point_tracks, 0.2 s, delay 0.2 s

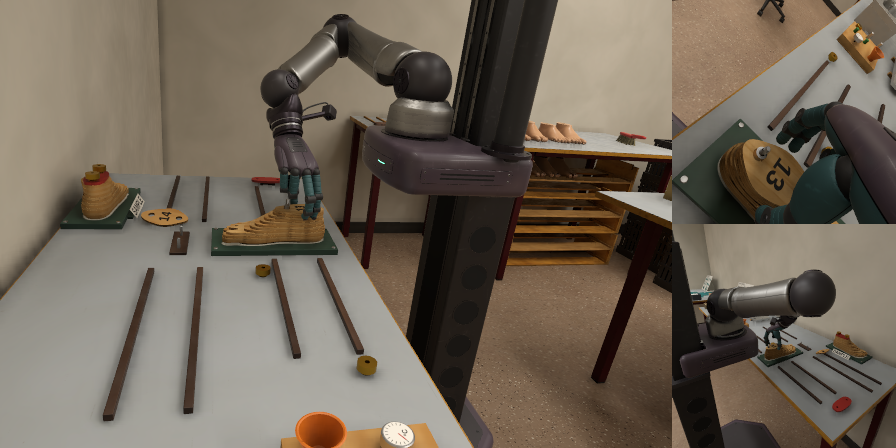R -68 -36 911, -10 92 37, 44 37 -81, 63, tips 15 8 124, 24 85 125, 6 85 125, -10 41 63, -22 40 58. Base. Camera 378, 10 -93 -35
0: (305.0, 144.9, 0.866)
1: (292.9, 198.0, 0.945)
2: (309.0, 212.5, 0.877)
3: (0.015, 0.008, 0.124)
4: (0.024, 0.085, 0.125)
5: (0.006, 0.085, 0.125)
6: (-0.010, 0.041, 0.063)
7: (-0.022, 0.040, 0.058)
base: (0.000, 0.000, 0.000)

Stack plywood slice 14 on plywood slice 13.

0: (305.8, 134.4, 0.860)
1: (293.5, 188.8, 0.938)
2: (309.8, 202.6, 0.871)
6: (-0.010, 0.041, 0.065)
7: (-0.021, 0.039, 0.060)
